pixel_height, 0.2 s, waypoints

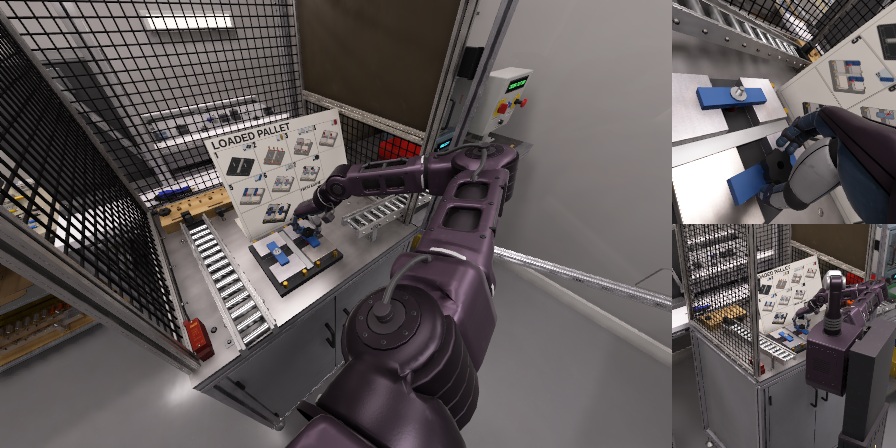R -82 451 452, 0 100 0, -94 0 33, 43, tips 12 12 104, 20 67 105, 5 67 105, -8 34 55, -18 33 50. Base. Head -60 43. Camera 516, 0 68 73, 100 0 0

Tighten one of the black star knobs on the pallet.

R306230064500460501499t500500500i500500500m500500500r500500500l500500499 B500500500
